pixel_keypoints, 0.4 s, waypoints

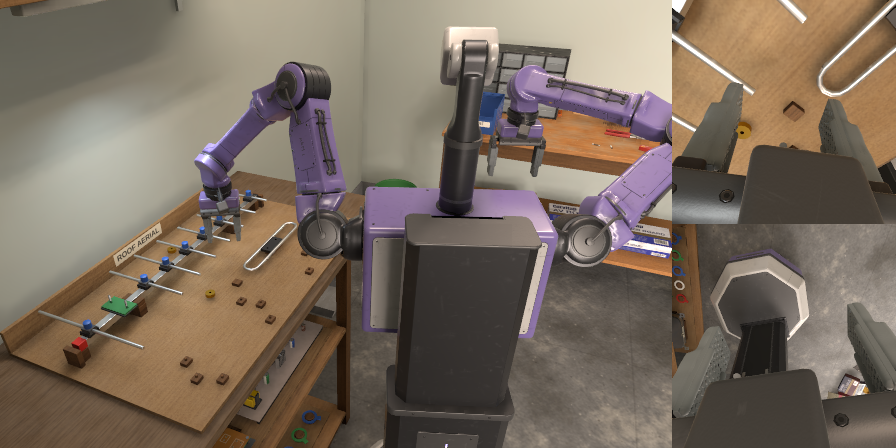R 432 -133 1287, 1 85 52, 100 3 -6, 94. L -291 30 1370, 0 85 52, 99 -6 10, 62. Base. Camera 859, -1 -85 -52

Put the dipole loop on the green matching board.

R682348500650417500697419500 L420439555437500543409493563 B500500500
